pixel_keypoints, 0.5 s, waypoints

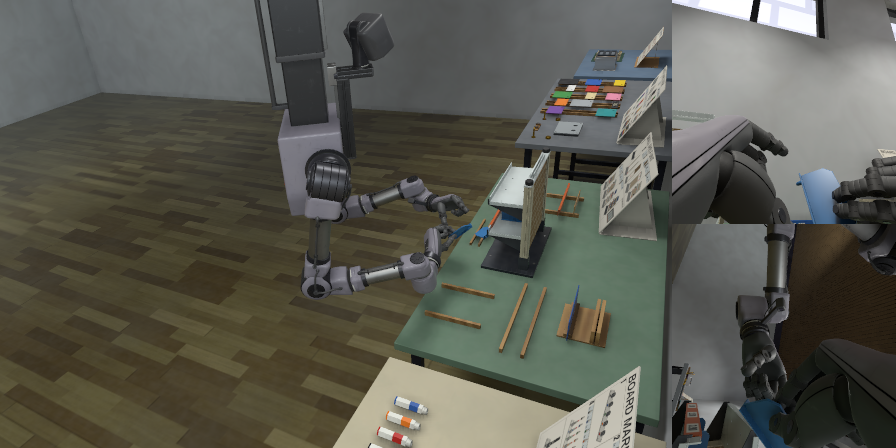R 381 34 1712, 86 -30 40, -47 -77 43, 0, tips 15 39 124, 21 52 125, 5 50 125, -12 43 56, -28 40 51. L 408 -14 1759, 21 74 -64, -58 62 53, 64, tips 15 7 125, 25 -100 126, 5 -43 74, -11 -40 66, -27 -38 59. Base. Camera 1095, -10 -87 -49

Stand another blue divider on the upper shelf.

R615515393648534396645519400t504529486i499485493m500486492r500500500l500500500 L591452528595502558613490563t500500500i500500500m500500500r500500500l500500499 B500500500
